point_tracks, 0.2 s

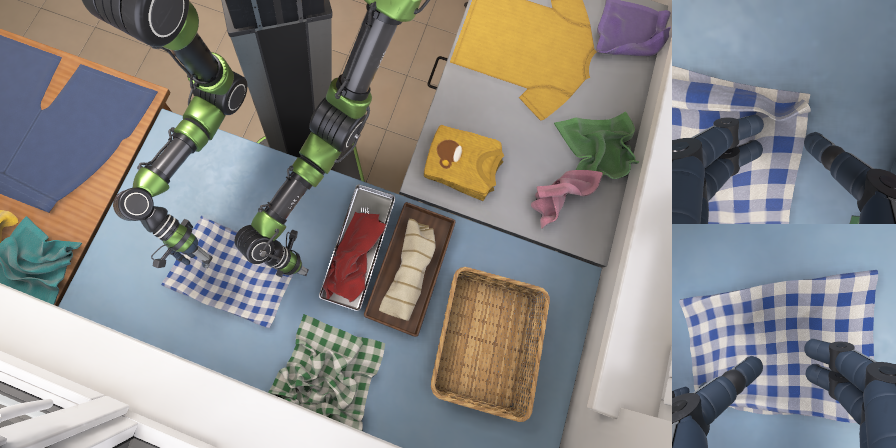R -365 95 1132, 10 52 85, -91 -29 28, 34, tips 0 -26 146, 12 25 147, -12 25 147. L -138 122 1241, -4 22 98, 93 36 -4, 33, tips 0 26 146, 12 -25 147, -12 -25 147. Base. Camera 1268, 1 -23 -97
0: (176.9, 236.5, 1.031)
1: (204.1, 262.6, 1.125)
2: (187.0, 256.1, 1.140)
3: (0.000, -0.026, 0.146)
4: (0.012, 0.025, 0.147)
5: (-0.012, 0.025, 0.147)
10: (284.0, 260.1, 1.124)
11: (295.6, 269.1, 1.240)
12: (278.3, 262.3, 1.242)
13: (0.000, 0.026, 0.146)
14: (0.012, -0.025, 0.147)
15: (-0.012, -0.025, 0.147)
base: (0.000, 0.000, 0.000)

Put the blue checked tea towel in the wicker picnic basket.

10: (284.4, 260.3, 1.135)
11: (295.7, 269.3, 1.251)
12: (278.6, 262.5, 1.253)
15: (-0.012, -0.024, 0.147)
